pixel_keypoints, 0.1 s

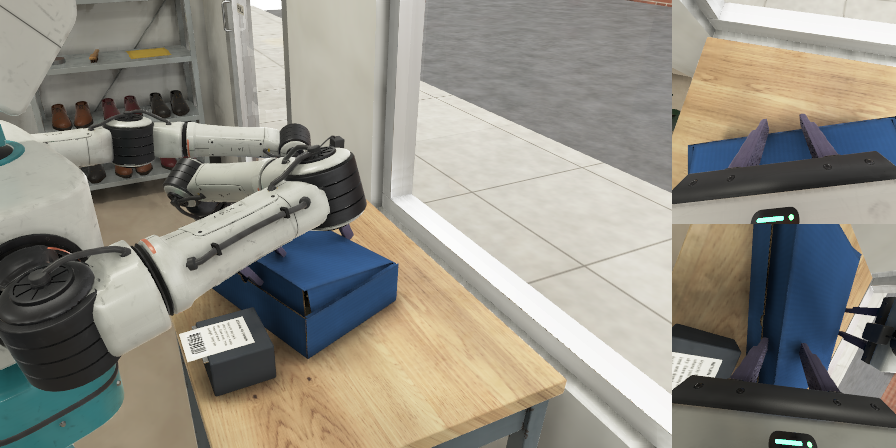R -131 77 1055, 38 55 74, 60 -76 25, 59. L 2 11 1246, 31 64 70, 70 34 -63, 58. Base. Camera 1513, 0 -87 -49

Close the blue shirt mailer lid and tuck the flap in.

R398509501419582501443538500 L482454500512517500488499500 B500500500
